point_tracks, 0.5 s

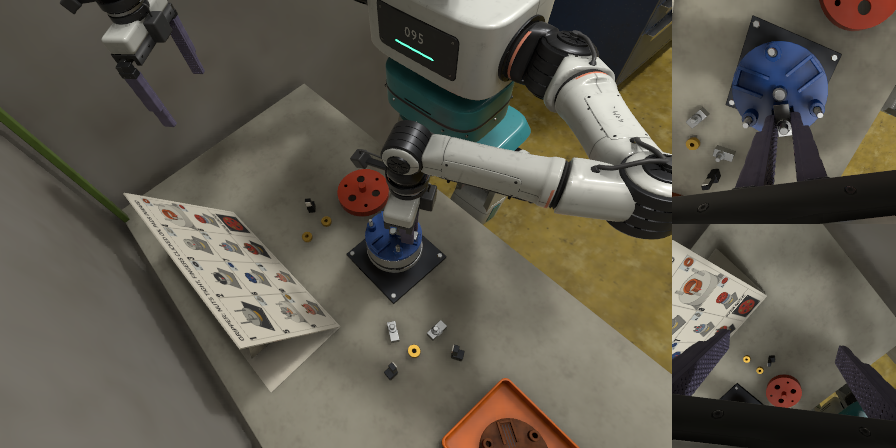R -293 -250 786, 17 49 86, 23 -86 45, 128. L 145 17 814, 17 49 86, 35 -84 41, 17. Base. Camera 866, -16 -49 -86
0: (146.3, 36.9, 0.684)
1: (165.3, 121.2, 0.753)
2: (196.3, 65.0, 0.819)
10: (407.4, 198.7, 0.711)
11: (411.0, 223.5, 0.821)
12: (405.8, 239.5, 0.806)
base: (0.000, 0.000, 0.000)

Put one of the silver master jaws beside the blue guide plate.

0: (146.3, 36.9, 0.684)
1: (165.3, 121.2, 0.753)
2: (196.3, 65.1, 0.819)
10: (407.5, 199.9, 0.714)
11: (412.1, 221.4, 0.827)
12: (404.7, 243.7, 0.806)
